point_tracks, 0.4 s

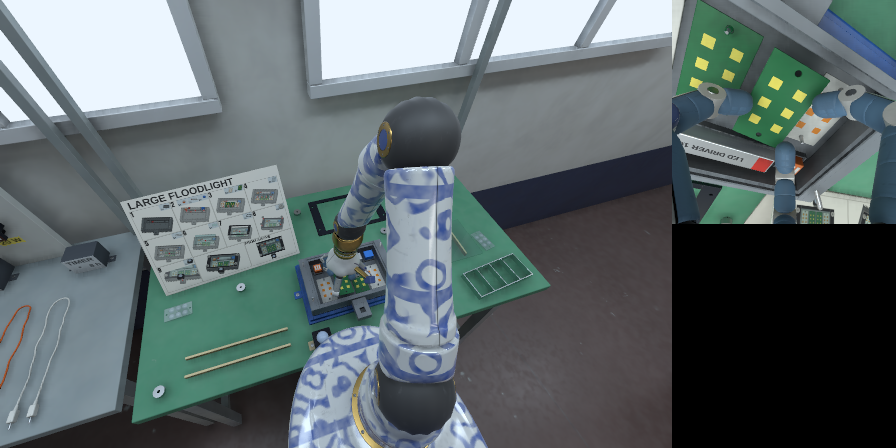R 10 167 834, -9 66 75, -95 17 -26, 50, tips 0 -35 136, 27 17 136, -27 17 136. Base. Camera 1605, 0 -64 -77
0: (342.8, 256.4, 0.745)
1: (349.6, 277.3, 0.844)
2: (326.9, 282.5, 0.825)
3: (0.000, -0.035, 0.136)
4: (0.027, 0.017, 0.136)
5: (-0.027, 0.017, 0.136)
base: (0.000, 0.000, 0.000)

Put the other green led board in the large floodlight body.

0: (341.8, 257.9, 0.751)
1: (347.5, 278.7, 0.848)
2: (329.7, 283.2, 0.835)
3: (0.000, -0.031, 0.135)
4: (0.027, 0.015, 0.137)
5: (-0.026, 0.015, 0.136)
